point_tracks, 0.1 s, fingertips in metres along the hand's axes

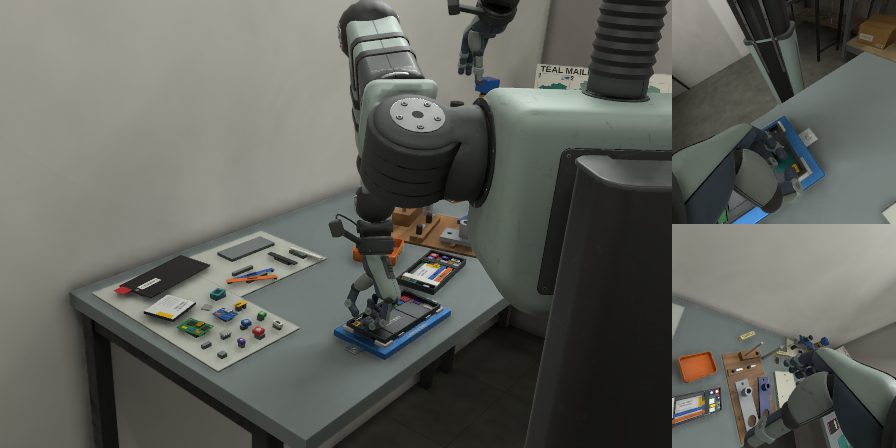R 241 -266 1240, -5 92 38, -9 -38 92, 81, tips 13 -10 103, 18 89 104, 3 90 105, -11 90 102. L 38 163 1164, -52 82 25, -72 -57 39, 5, tips 15 -27 90, 15 -52 92, 6 -36 62, -8 -34 55. Base. Camera 618, 5 -92 -38
0: (478.8, 2.9, 1.195)
1: (478.1, 78.8, 1.194)
2: (463.0, 68.2, 1.286)
3 thumb: (0.013, -0.010, 0.103)
4 index: (0.018, 0.089, 0.104)
5 middle: (0.003, 0.090, 0.105)
6 ring: (-0.011, 0.090, 0.102)
10: (396.4, 262.5, 1.134)
11: (352.2, 315.7, 1.169)
12: (363.3, 325.2, 1.159)
13 thumb: (0.015, -0.027, 0.090)
14 index: (0.015, -0.052, 0.092)
15 middle: (0.006, -0.036, 0.062)
16 ring: (-0.008, -0.034, 0.055)
base: (0.000, 0.000, 0.000)

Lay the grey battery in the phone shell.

0: (478.6, 3.0, 1.195)
1: (477.9, 78.8, 1.194)
2: (462.8, 68.3, 1.287)
10: (395.9, 260.9, 1.134)
11: (351.6, 314.1, 1.168)
12: (363.2, 324.0, 1.158)
13 thumb: (0.015, -0.025, 0.090)
14 index: (0.015, -0.054, 0.092)
15 middle: (0.006, -0.037, 0.062)
